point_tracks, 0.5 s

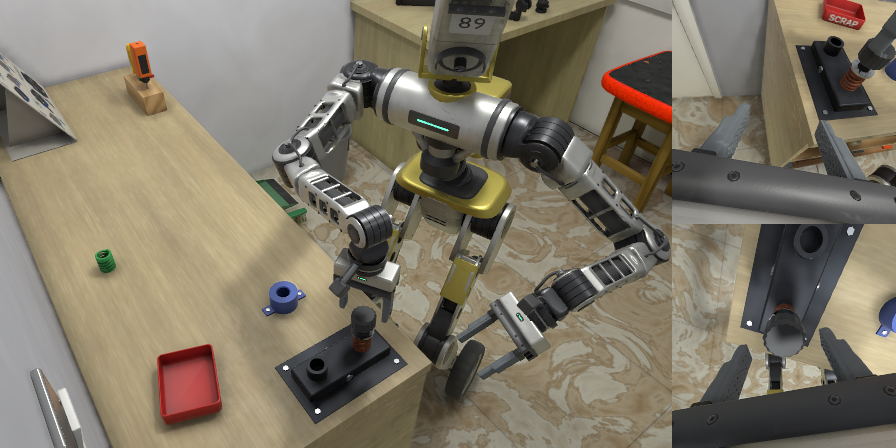R 54 160 1033, -1 74 67, -92 -27 29, 75. L 253 238 992, -79 58 20, -29 -64 71, 72. Base. Camera 961, 1 -74 -67
0: (366.3, 263.1, 0.953)
1: (387.0, 314.8, 1.019)
2: (340.5, 299.0, 1.047)
10: (529.8, 317.2, 0.968)
11: (461.9, 333.4, 1.025)
12: (485.8, 374.2, 0.959)
base: (0.000, 0.000, 0.000)

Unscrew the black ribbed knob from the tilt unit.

0: (365.2, 276.2, 0.976)
1: (385.5, 325.9, 1.043)
2: (340.1, 310.1, 1.070)
